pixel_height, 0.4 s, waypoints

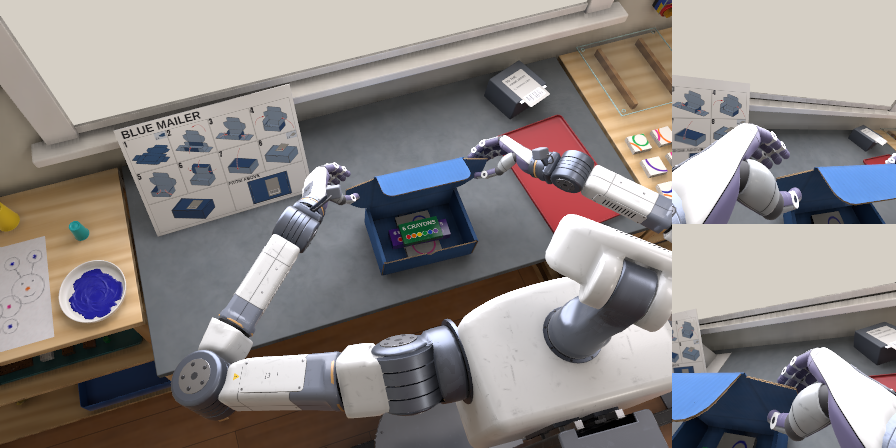R 330 1169 755, -76 64 -7, -13 -4 99, 35, tips 15 21 125, 21 71 125, 4 72 126, -12 72 122, -27 75 109. L 23 1097 655, 69 65 32, 38 5 -92, 42, tips 15 -19 124, 21 -75 125, 4 -75 126, -12 -75 122, -27 -77 110. Base. Camera 1349, 0 89 46, 100 0 0

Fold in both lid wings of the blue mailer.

R476164179500500500499t500500500i500500500m500500500r500499500 L342191206500500498501t500500500i500500500m500500500r500499500l500500500 B500500500
